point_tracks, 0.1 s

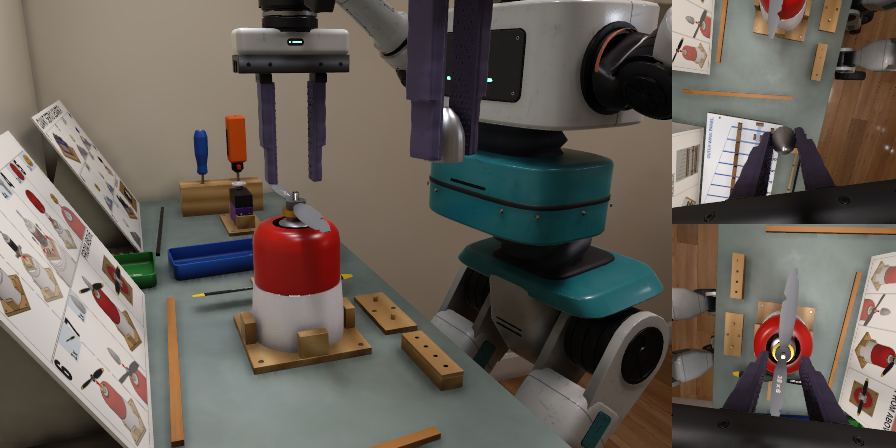R -52 -64 694, 0 96 29, -95 9 -30, 44. L 85 -65 443, 0 96 29, 79 -18 58, 31. Base. Camera 360, 0 -96 -28
0: (290.1, 69.7, 0.659)
1: (317.3, 169.3, 0.703)
2: (266.9, 172.5, 0.684)
10: (452.1, -25.9, 0.409)
11: (464.9, 137.2, 0.458)
12: (420.7, 143.0, 0.428)
base: (0.000, 0.000, 0.000)

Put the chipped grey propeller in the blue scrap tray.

0: (290.0, 72.1, 0.661)
1: (317.1, 171.4, 0.704)
2: (266.8, 174.7, 0.685)
10: (451.3, -26.1, 0.409)
11: (451.4, 138.3, 0.449)
12: (434.0, 140.6, 0.438)
